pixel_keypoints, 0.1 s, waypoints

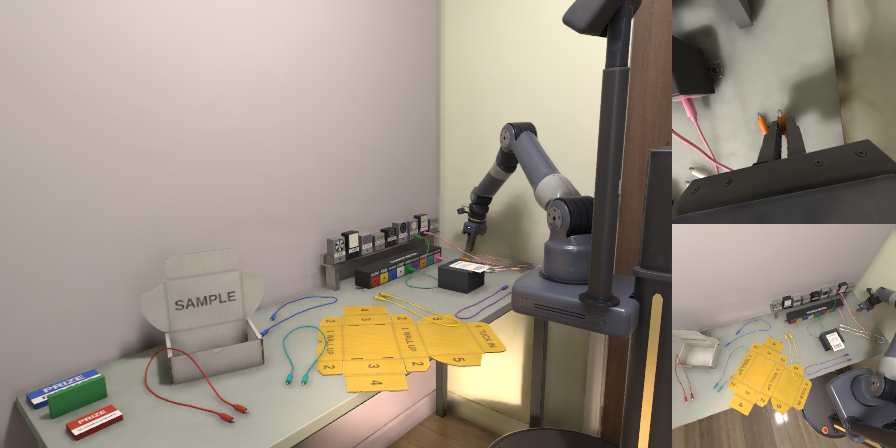R 538 103 1930, -12 94 33, 65 -18 74, 10. Base. Camera 549, -4 -98 -20

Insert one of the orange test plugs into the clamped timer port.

R621470504614513506616511502 B500500500
